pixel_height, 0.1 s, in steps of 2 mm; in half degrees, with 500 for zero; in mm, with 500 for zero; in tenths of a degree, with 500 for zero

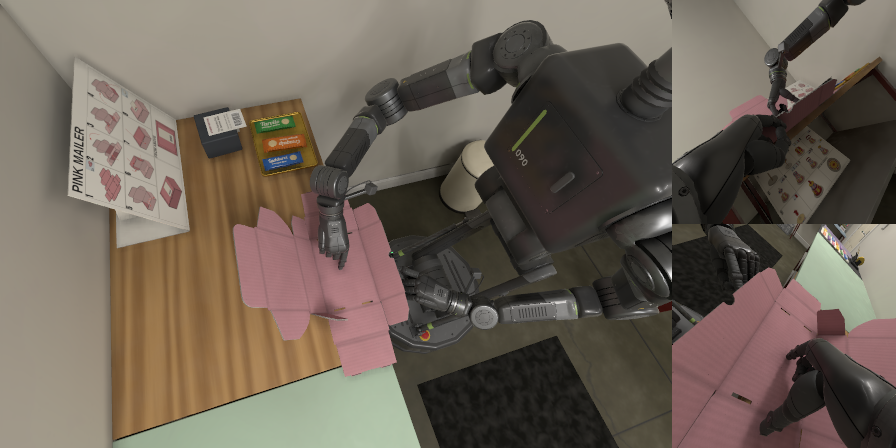R 51 846 335, -3 100 9, 19 9 -98, 70, tips 15 -12 123, 15 102 125, 6 44 75, -10 40 66, -22 39 59. L 228 889 251, -69 67 26, 62 74 -24, 0, tips 33 -78 95, 29 -107 123, 6 -40 64, -9 -38 59, -22 -38 55. Base. Camera 1665, 5 90 43, 100 -6 0

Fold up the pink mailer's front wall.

R336246404506500500484t500500500i502489502m500500500r500500500l501500501 L394281400497500490500t500500500i499496498m500500500r500500500l500500500 B500500500
